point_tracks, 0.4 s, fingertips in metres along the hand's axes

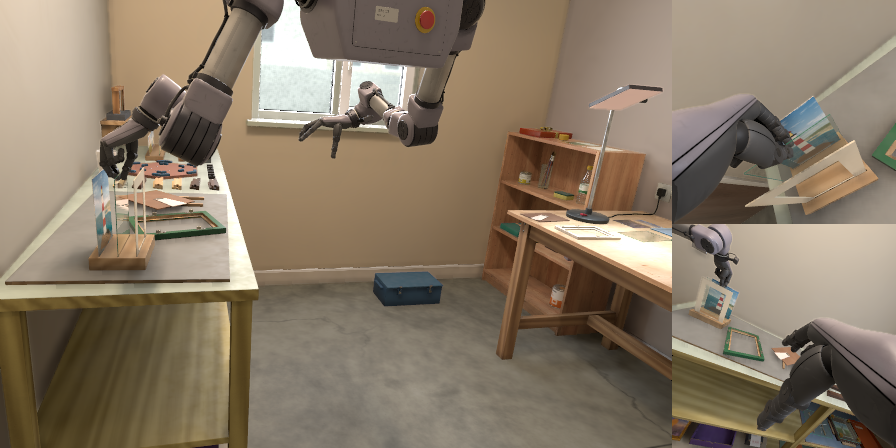R -59 -254 1636, -47 88 5, -87 -45 -21, 96, tips 15 -12 123, 26 105 124, 5 106 125, -16 106 122, -40 102 103. L -517 -119 1201, -8 96 28, 98 2 22, 0, tips 15 -43 124, 21 -54 125, 5 -54 125, -11 -40 59, -27 -38 54. Base. Camera 496, 8 -95 -29
0: (334.2, 112.7, 1.630)
1: (332.4, 153.9, 1.648)
2: (301.4, 136.8, 1.624)
3 thumb: (0.015, -0.012, 0.123)
4 index: (0.026, 0.105, 0.124)
5 middle: (0.005, 0.106, 0.125)
6 ring: (-0.016, 0.106, 0.122)
7 little: (-0.040, 0.102, 0.103)
10: (118.1, 123.1, 1.167)
11: (124.8, 173.7, 1.203)
12: (115.9, 173.4, 1.199)
13 thumb: (0.015, -0.043, 0.124)
14 index: (0.021, -0.054, 0.125)
15 middle: (0.005, -0.054, 0.125)
16 ring: (-0.011, -0.040, 0.059)
17 little: (-0.027, -0.038, 0.054)
base: (0.000, 0.000, 0.000)

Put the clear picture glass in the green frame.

0: (334.1, 112.7, 1.631)
1: (332.3, 153.8, 1.649)
2: (301.4, 136.8, 1.624)
10: (117.7, 117.4, 1.163)
11: (124.5, 168.3, 1.200)
12: (115.6, 168.0, 1.195)
13 thumb: (0.019, -0.071, 0.109)
14 index: (0.020, -0.038, 0.118)
15 middle: (0.005, -0.039, 0.117)
16 ring: (-0.012, -0.042, 0.056)
17 little: (-0.027, -0.039, 0.051)
